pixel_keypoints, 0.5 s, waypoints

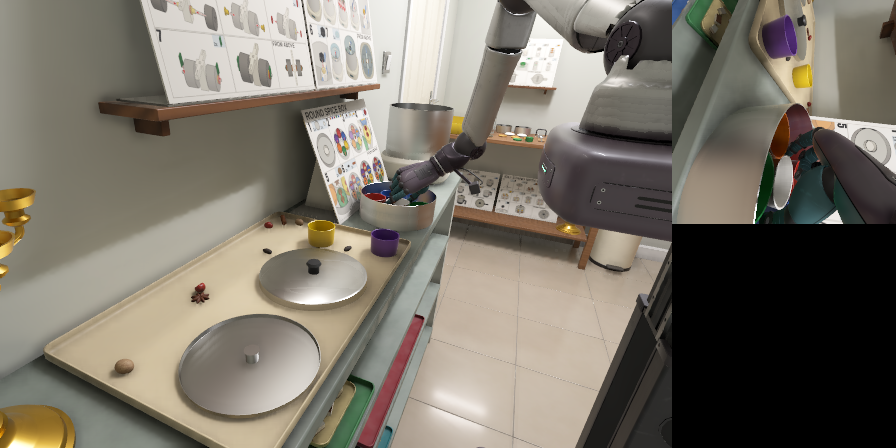R 171 -59 1049, -38 50 78, -83 19 -53, 50, tips 15 2 125, 15 92 126, 6 43 72, -10 41 62, -22 40 56. Base. Camera 400, 4 -92 -40

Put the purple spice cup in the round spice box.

R577399451571451443551454454t500500500i500500500m500500502r500500503l501500503 B500500500
